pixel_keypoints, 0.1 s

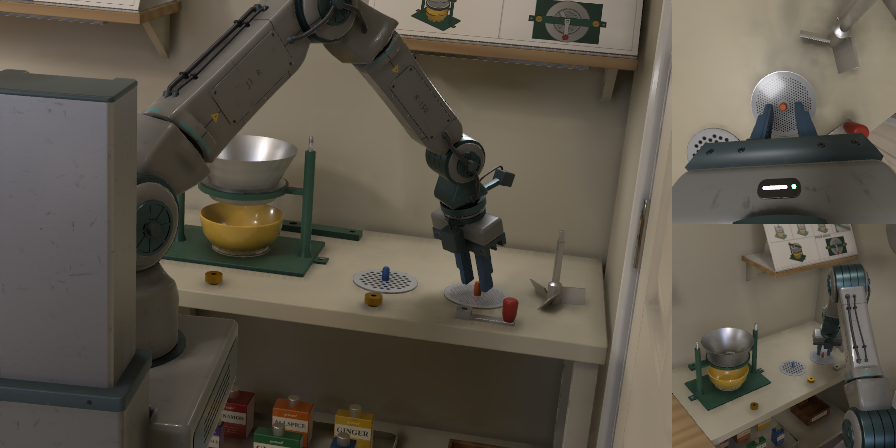R 222 87 1772, 20 84 50, 65 27 -71, 30. Camera 1468, 6 -95 -31

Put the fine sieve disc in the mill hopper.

R628495504628582504651597504
